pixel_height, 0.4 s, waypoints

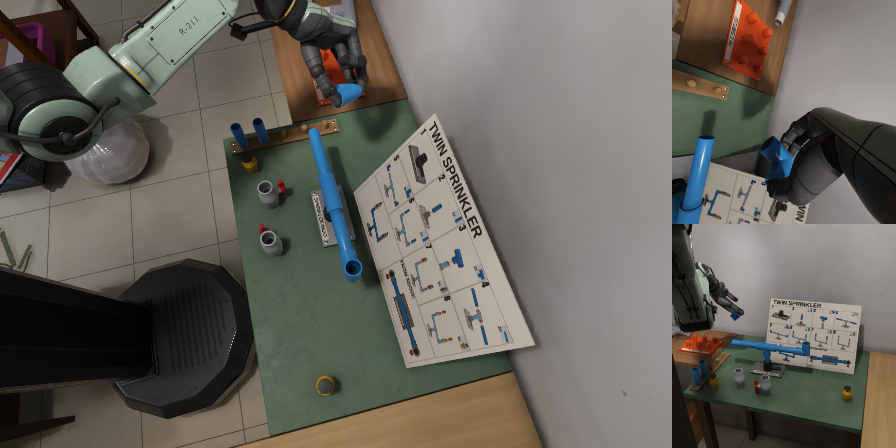R 6 573 492, 40 67 -63, 58 35 74, 46, tips 20 24 149, 30 88 150, 9 88 150, -14 51 68. Base. Camera 821, -2 94 35, 100 2 0

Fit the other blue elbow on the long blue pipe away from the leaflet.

R339088233473457499485t501514498i499492499m500491498r500500500
